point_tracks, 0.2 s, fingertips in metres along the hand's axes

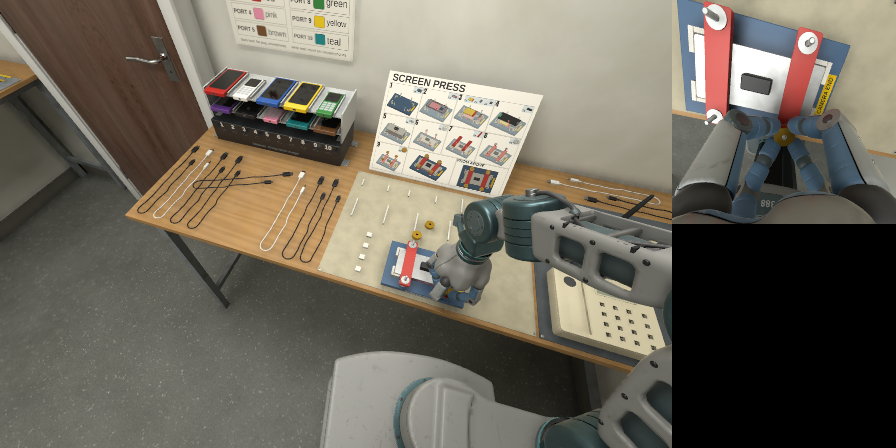R 254 148 682, 0 60 80, 64 62 -46, 19, tips 0 -19 157, 20 0 157, 0 20 156, -19 0 157. Base. Camera 690, 0 -60 -80
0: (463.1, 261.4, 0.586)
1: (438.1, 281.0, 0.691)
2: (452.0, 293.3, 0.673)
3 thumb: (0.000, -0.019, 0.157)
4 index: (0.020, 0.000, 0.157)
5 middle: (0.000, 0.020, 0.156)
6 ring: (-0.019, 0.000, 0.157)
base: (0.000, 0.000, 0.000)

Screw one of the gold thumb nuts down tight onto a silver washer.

0: (463.3, 261.1, 0.585)
1: (438.7, 280.1, 0.692)
2: (451.6, 293.8, 0.671)
3 thumb: (0.000, -0.021, 0.157)
4 index: (0.022, 0.000, 0.157)
5 middle: (0.000, 0.022, 0.156)
6 ring: (-0.021, 0.000, 0.157)
